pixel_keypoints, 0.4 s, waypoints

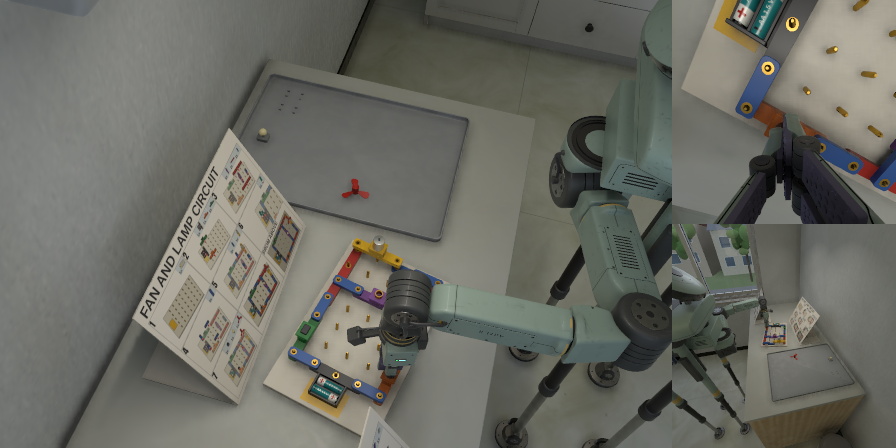R 99 257 1232, -4 58 81, -4 -81 58, 0. Base. Camera 1227, 3 -58 -82

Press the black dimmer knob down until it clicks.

R563661493557725487554687501 B500500500
